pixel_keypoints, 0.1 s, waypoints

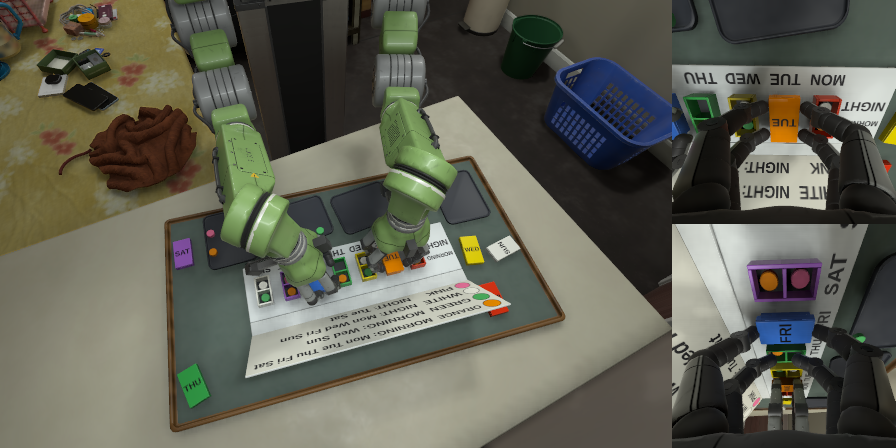R -24 94 661, 31 39 87, -25 -85 47, 55, tips 18 -34 146, 18 38 146, -18 17 143, -18 -17 143. L 107 63 682, -1 49 87, 97 -21 13, 34, tips 18 25 147, 18 -25 146, -18 -25 146, -18 26 146. Base. Camera 666, 0 -49 -87

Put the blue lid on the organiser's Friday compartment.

R461542500490595506483551495t500512497i500482497m500500500r500501500 L565499488569539490539549489t500505500i500496500m500496500r500504500 B500500500
